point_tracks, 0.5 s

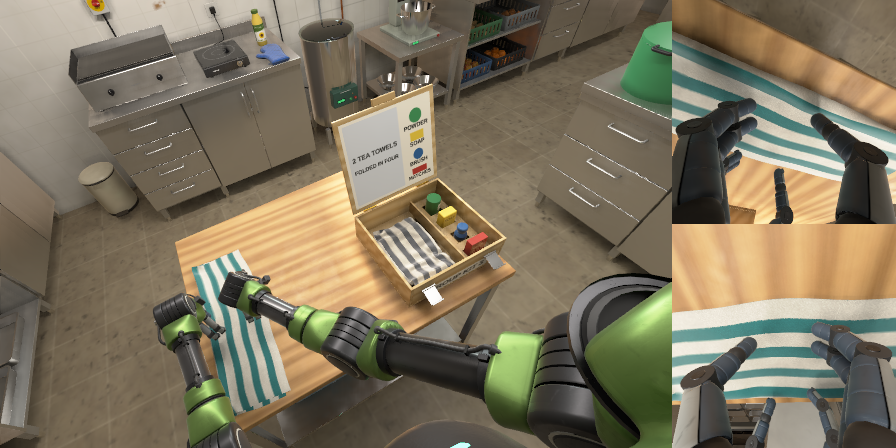R -266 253 1020, 3 63 78, 44 69 -57, 60, tips 0 -39 146, 12 38 147, -12 38 147. L -373 302 995, 25 56 79, -68 -47 56, 59, tips 0 39 145, 12 -38 146, -12 -37 147. Base. Camera 952, -11 -64 -76
0: (239.4, 286.1, 0.926)
1: (245.6, 294.0, 1.042)
2: (253.1, 315.5, 0.997)
3: (0.000, -0.039, 0.146)
4: (0.012, 0.038, 0.147)
5: (-0.012, 0.038, 0.147)
10: (188.1, 308.6, 0.900)
11: (206.0, 314.4, 1.017)
12: (218.4, 331.3, 0.973)
13: (0.000, 0.039, 0.145)
14: (0.012, -0.038, 0.146)
15: (-0.012, -0.037, 0.147)
base: (0.000, 0.000, 0.000)

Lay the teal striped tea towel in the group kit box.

0: (241.1, 289.1, 0.937)
1: (246.9, 296.3, 1.053)
2: (254.5, 317.9, 1.007)
3: (0.000, -0.040, 0.146)
10: (192.9, 313.0, 0.920)
11: (209.8, 318.1, 1.037)
12: (222.3, 334.9, 0.993)
14: (0.012, -0.038, 0.147)
15: (-0.012, -0.038, 0.147)
